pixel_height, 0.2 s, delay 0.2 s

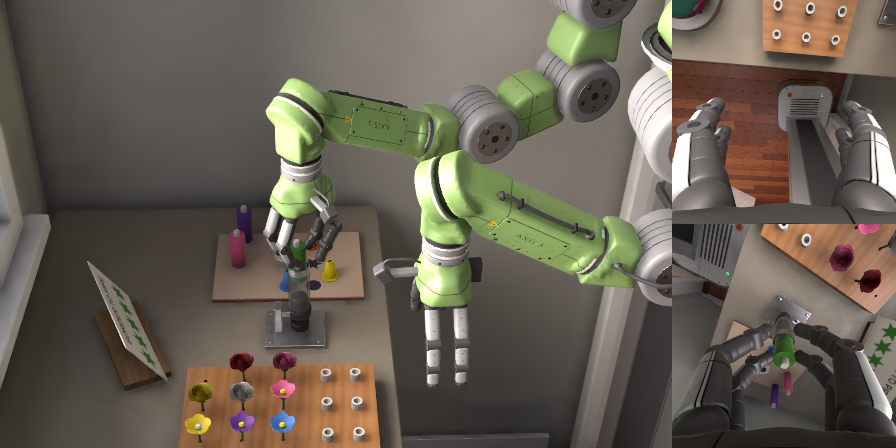R -46 988 1230, 0 100 0, -84 0 -54, 22, tips 18 -19 147, 18 19 146, -18 19 147, -18 -20 147. L 142 961 1010, 0 100 0, -8 0 100, 126, tips 18 74 147, 18 -74 147, -18 -74 147, -18 74 147. Base. Camera 1168, 0 60 80, 100 0 0

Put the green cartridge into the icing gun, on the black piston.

R303263157500500500501t500500500i500500500m500494498r500506498 L437338207 B500500500
